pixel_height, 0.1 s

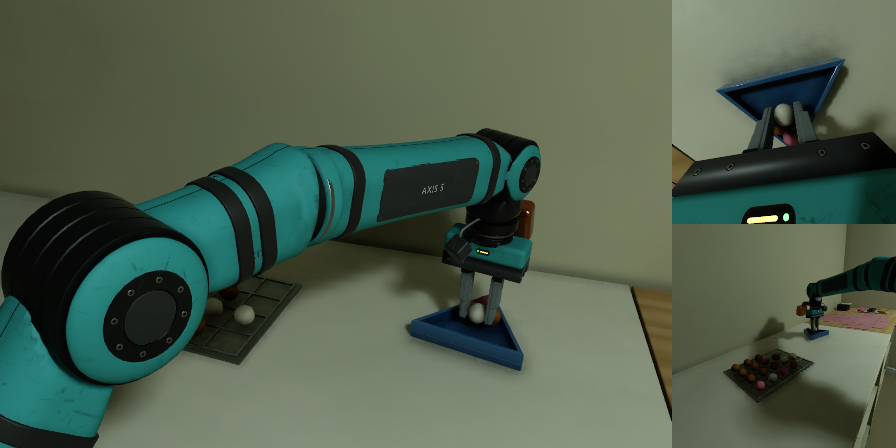R 228 512 822, 0 100 0, -89 0 46, 27. Camera 558, 2 42 91, 100 -5 0

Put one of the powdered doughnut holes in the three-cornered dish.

R475317035500500500512
